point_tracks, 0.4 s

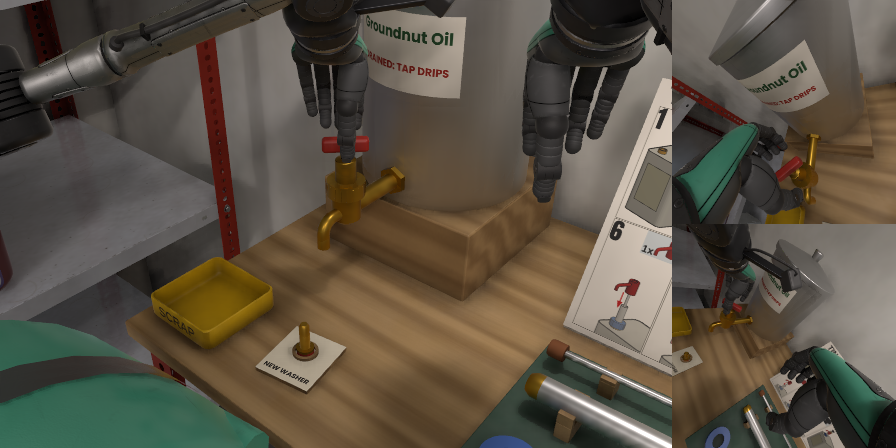R 162 -50 545, 2 84 54, 20 -53 83, 58, tips 15 10 124, 21 84 126, 4 84 125, -12 84 122, -27 86 109. L 13 -98 748, 3 84 54, -7 54 -84, 60, tips 16 -10 124, 21 -84 125, 4 -85 125, -12 -82 122, -27 -83 109. Camera 554, -2 -84 -54
0: (564.5, 5.2, 0.480)
1: (542.9, 183.6, 0.513)
2: (538.1, 138.4, 0.577)
3: (0.015, 0.010, 0.124)
4: (0.021, 0.084, 0.126)
5: (0.004, 0.084, 0.125)
6: (-0.012, 0.084, 0.122)
7: (-0.027, 0.086, 0.109)
10: (345.1, 21.7, 0.683)
11: (345.3, 149.2, 0.715)
12: (349.4, 117.0, 0.782)
13: (0.016, -0.010, 0.124)
14: (0.021, -0.084, 0.125)
15: (0.004, -0.085, 0.125)
16: (-0.012, -0.082, 0.122)
17: (-0.027, -0.083, 0.109)

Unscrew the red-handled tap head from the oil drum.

0: (564.6, 4.9, 0.481)
1: (543.0, 183.2, 0.513)
2: (538.2, 138.0, 0.577)
7: (-0.027, 0.086, 0.110)
10: (345.2, 5.8, 0.676)
11: (326.6, 132.9, 0.713)
12: (366.2, 106.4, 0.768)
15: (0.004, -0.084, 0.125)
16: (-0.012, -0.083, 0.122)
17: (-0.028, -0.086, 0.109)
